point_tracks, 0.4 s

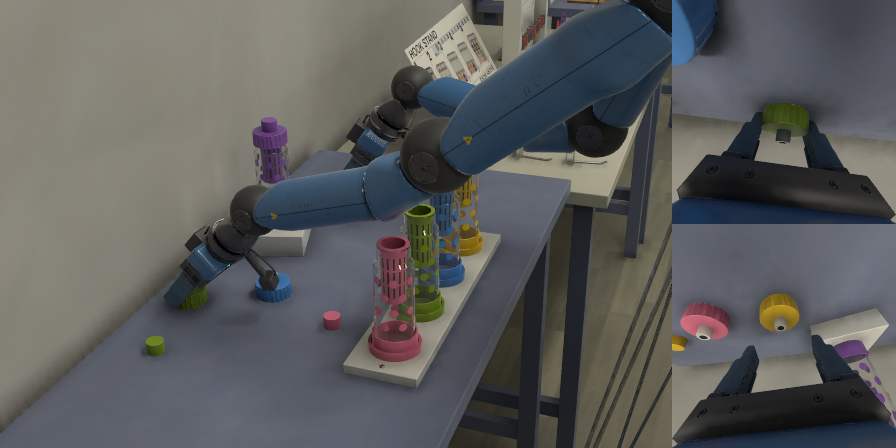R 18 -80 1793, -51 70 50, -26 43 -86, 75. L -240 103 1564, -55 55 63, -48 40 -78, 57. Base. Camera 793, -4 -90 -44
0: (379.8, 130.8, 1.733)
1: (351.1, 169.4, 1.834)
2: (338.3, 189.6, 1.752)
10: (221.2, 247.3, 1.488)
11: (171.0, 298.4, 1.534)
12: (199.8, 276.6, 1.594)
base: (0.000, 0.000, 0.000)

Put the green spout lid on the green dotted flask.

0: (379.8, 130.8, 1.733)
1: (351.2, 169.4, 1.834)
2: (338.3, 189.6, 1.752)
10: (225.2, 229.6, 1.479)
11: (176.4, 280.3, 1.528)
12: (201.3, 261.7, 1.580)
